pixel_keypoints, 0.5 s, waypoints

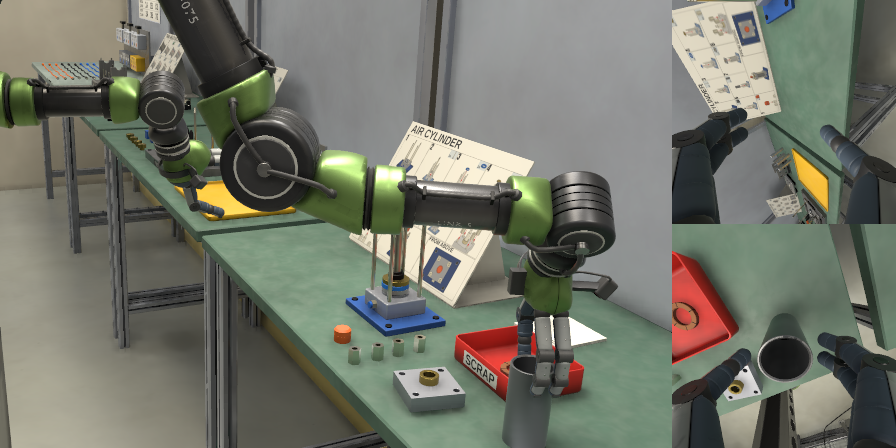R 253 182 1004, -4 95 29, 7 30 -95, 73, tips 0 -46 145, 12 45 146, -12 45 147. L -185 -58 1440, 65 42 63, -67 70 23, 80, tips 0 49 145, 12 -48 147, -12 -48 147. Base. Camera 569, 4 -95 -30

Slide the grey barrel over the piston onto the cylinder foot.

R706580499688695483701727518t500520498i500483499m500482499 L348405500380482500417421500t500500500i500500500m500500500 B500500500
